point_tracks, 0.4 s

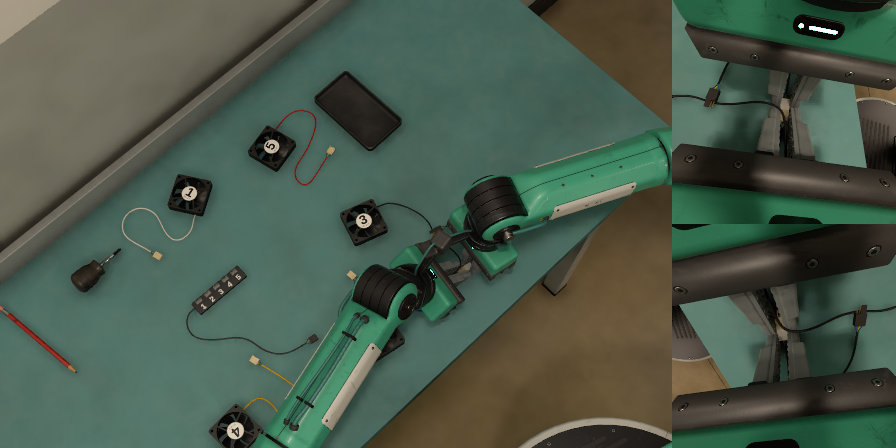R 217 61 1552, -2 40 91, -56 -77 32, 9. L 194 76 1545, 60 -12 79, 56 77 -31, 9. Base. Camera 1489, -4 -36 -93
0: (483.9, 231.9, 1.443)
1: (477.2, 268.9, 1.548)
2: (466.1, 254.6, 1.557)
10: (417.0, 283.7, 1.450)
11: (463.1, 278.2, 1.541)
12: (452.1, 263.7, 1.550)
base: (0.000, 0.000, 0.000)

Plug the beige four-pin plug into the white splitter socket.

0: (485.2, 231.9, 1.443)
1: (475.8, 267.1, 1.549)
2: (468.2, 257.3, 1.555)
10: (416.0, 285.1, 1.452)
11: (461.1, 276.7, 1.543)
12: (453.5, 266.7, 1.549)
